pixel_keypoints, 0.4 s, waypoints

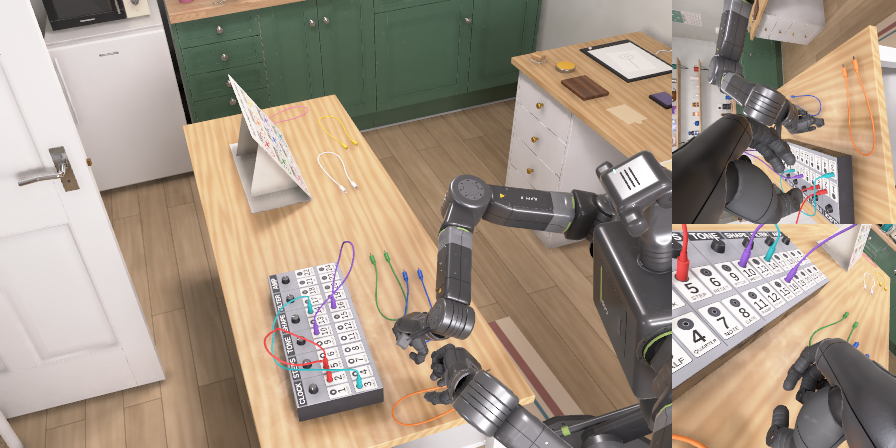R 164 292 1462, 1 80 61, -50 -52 69, 8, tips 17 30 107, 18 63 107, 6 43 75, -10 40 66, -21 39 60. L 173 283 1129, -51 42 75, -50 57 -65, 24, tips 15 -27 124, 24 -66 125, 6 -66 125, -10 -41 66, -22 -39 60. Base. Camera 1213, -6 -77 -63

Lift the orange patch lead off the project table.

R575635500576699499567684502t500500500i500500500m501500499r500500500l500500500 L645716500592757499603726502t500500500i500499500m500500500r500500499l500500500 B501582462
